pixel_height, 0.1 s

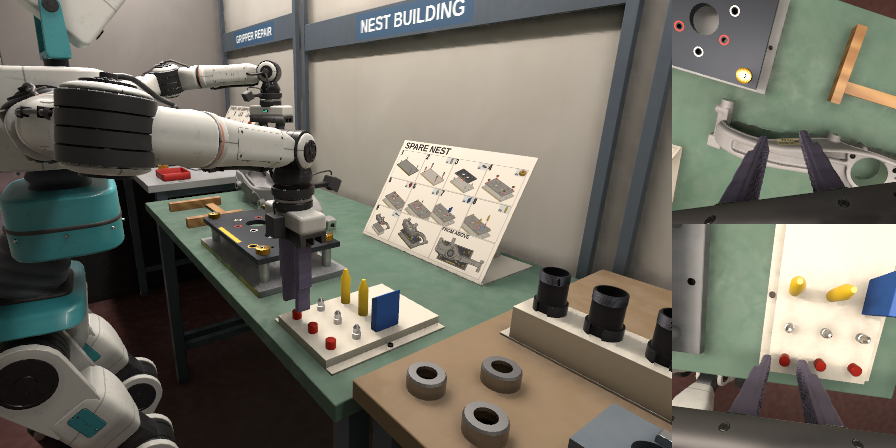R -70 346 671, 0 100 0, 55 0 -83, 37. L -192 206 1293, 0 100 0, -85 0 52, 44. Base. Camera 384, 0 30 95, 100 0 0

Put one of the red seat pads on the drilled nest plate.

R296306021500500500500 L272161178 B500500500
